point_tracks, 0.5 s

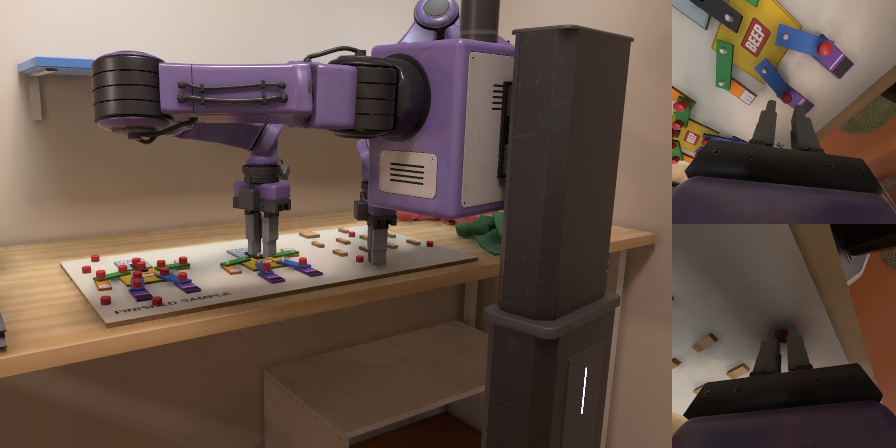R 82 66 1198, -1 98 20, 21 20 -96, 15. L -135 45 1092, -2 98 20, 86 12 -50, 24. Base. Camera 321, 1 -98 -19
0: (377.4, 197.0, 1.174)
1: (373.4, 254.0, 1.214)
2: (378.2, 258.3, 1.181)
10: (260.7, 182.1, 1.068)
11: (270.8, 249.0, 1.081)
12: (251.6, 245.7, 1.103)
base: (0.000, 0.000, 0.000)

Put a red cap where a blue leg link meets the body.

0: (377.3, 195.8, 1.173)
1: (374.3, 253.7, 1.207)
2: (377.1, 256.2, 1.188)
10: (200.5, 186.8, 0.976)
11: (215.3, 258.5, 0.997)
12: (189.7, 257.4, 1.001)
